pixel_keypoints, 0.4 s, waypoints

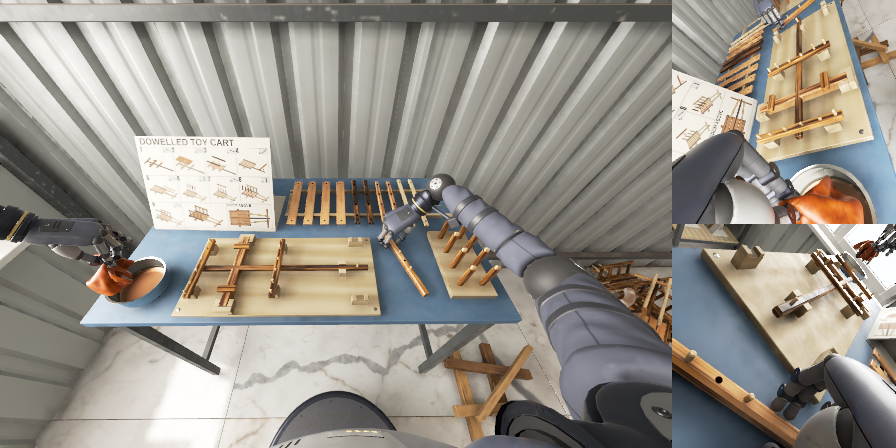R 181 60 721, -5 64 77, -94 22 -24, 28, tips 15 24 124, 23 67 125, 6 67 125, -10 41 62, -22 40 55. L -531 89 524, 0 69 72, -91 30 -29, 0, tips 14 -39 125, 20 -51 126, 4 -49 126, -12 -46 122, -28 -88 110. Base. Camera 579, 0 -69 -73

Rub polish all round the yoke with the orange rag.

R568475456562513460551517463t501501500i500500500m500500500r500500503l500500503 Lt505470486i499518492m501508495r500500500l500499500 B500500500
